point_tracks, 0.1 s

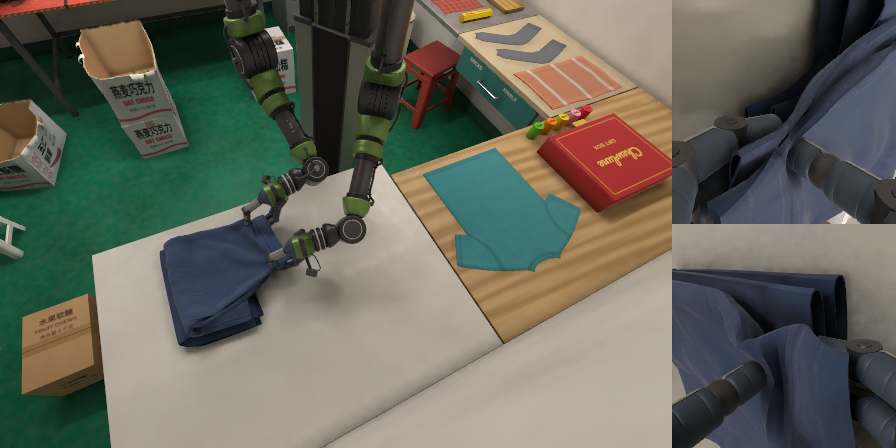R -242 -1 920, -61 69 38, 61 11 79, 24, tips 0 -18 141, 12 23 144, -12 23 144. L -170 111 865, -73 47 50, -61 -12 -79, 0, tips 0 7 141, 12 -9 144, -12 -8 144. Base. Camera 865, 5 -50 -87
0: (274.6, 192.6, 0.875)
1: (246.2, 221.6, 0.903)
2: (258.5, 223.4, 0.938)
3: (0.000, -0.018, 0.141)
4: (0.012, 0.023, 0.144)
5: (-0.012, 0.023, 0.144)
10: (303.0, 244.4, 0.805)
11: (270.5, 263.2, 0.857)
12: (276.0, 263.3, 0.873)
13: (0.000, 0.007, 0.141)
14: (0.012, -0.009, 0.144)
15: (-0.012, -0.008, 0.144)
base: (0.000, 0.000, 0.000)

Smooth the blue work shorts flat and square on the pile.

0: (275.0, 192.0, 0.873)
1: (245.3, 220.9, 0.898)
2: (259.8, 223.0, 0.939)
3: (0.000, -0.021, 0.144)
4: (0.012, 0.023, 0.145)
5: (-0.012, 0.023, 0.145)
10: (303.1, 244.4, 0.805)
11: (270.6, 263.2, 0.857)
12: (276.1, 263.4, 0.873)
13: (0.000, -0.013, 0.130)
14: (0.012, 0.009, 0.136)
15: (-0.012, 0.008, 0.136)
